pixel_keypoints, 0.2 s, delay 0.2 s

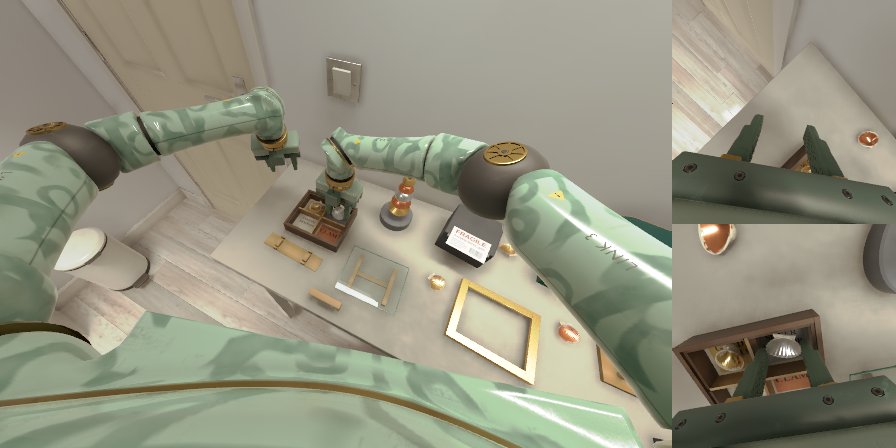R 6 -33 639, -2 57 82, 89 38 -24, 41. L -150 -167 643, -3 27 96, 99 -10 6, 52. Base. Camera 551, 0 -55 -84

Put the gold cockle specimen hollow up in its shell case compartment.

R503443525494482520510491523 B500500500
